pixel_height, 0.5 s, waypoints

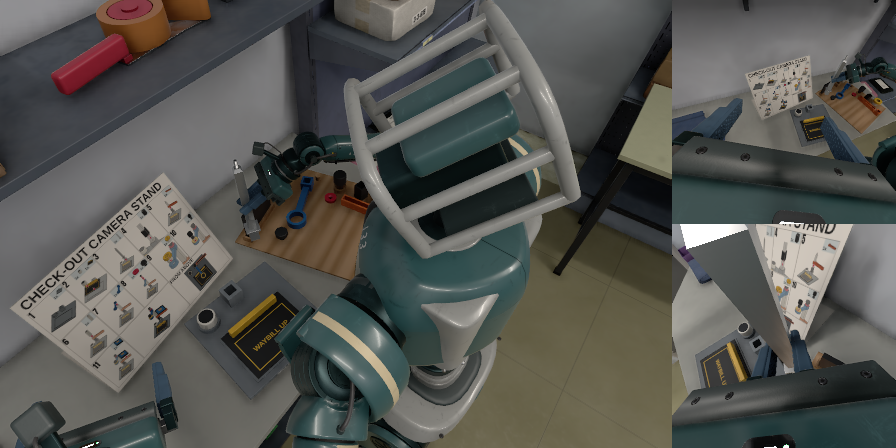R -226 815 711, -76 58 -30, -37 0 93, 20. L -261 501 164, -42 50 76, 90 14 41, 110. Base. Camera 1039, -1 78 62, 100 1 0

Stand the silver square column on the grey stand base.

R215256203500452501494 L100394538 B500500500
